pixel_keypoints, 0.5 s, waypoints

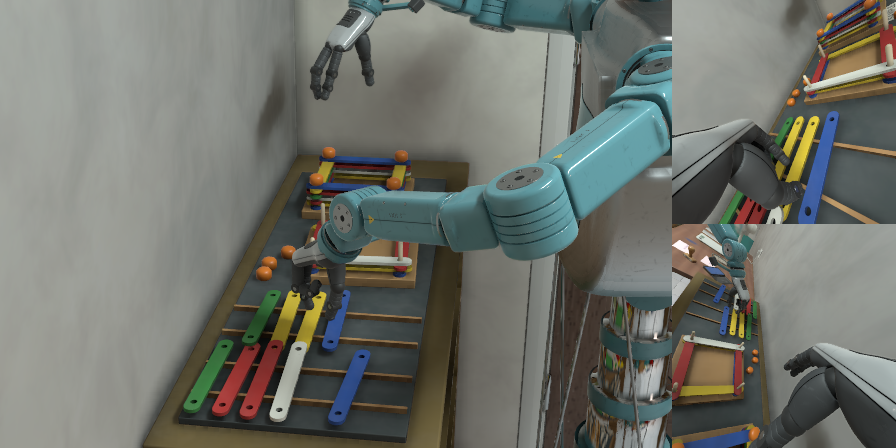R 19 -249 1905, 0 91 41, -73 28 -62, 96, tips 15 -12 123, 21 106 124, 4 106 125. L -25 125 1595, 3 90 44, 72 29 -63, 16, tips 15 -26 124, 15 -69 125, 6 -43 74. Base. Camera 834, -1 -91 -41

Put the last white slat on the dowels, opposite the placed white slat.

R510196500 L454590423470702432443698422t500499500i500501500m500500500 B500500500
